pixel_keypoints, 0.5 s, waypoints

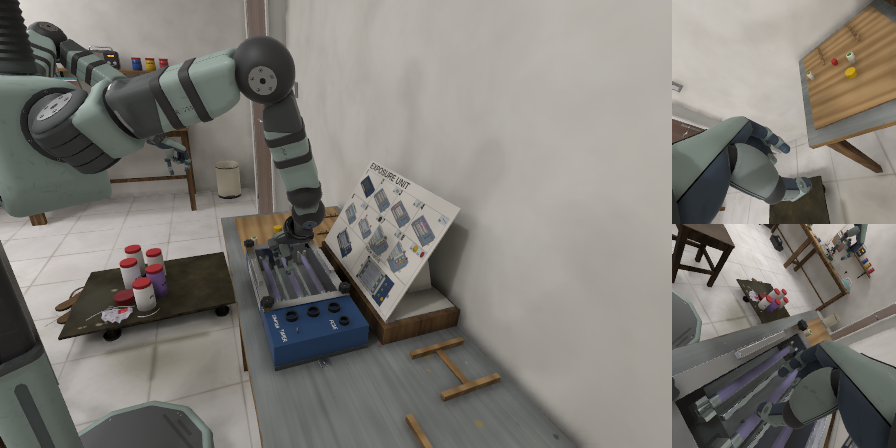R -131 102 852, -4 91 42, -59 -36 73, 24, tips 12 14 105, 13 64 105, 5 37 62, -8 34 55. L -523 -180 1152, -4 91 41, -62 30 -72, 23, tips 13 -15 105, 13 -64 105, 5 -37 62, -8 -34 55. Base. Camera 1376, 4 -91 -42

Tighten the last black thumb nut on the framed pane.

R435514423444587439430581416t499500500i500501500m500500500r500500500 L338364500338420503348416497t500500500m500500500r500500499 B500500500
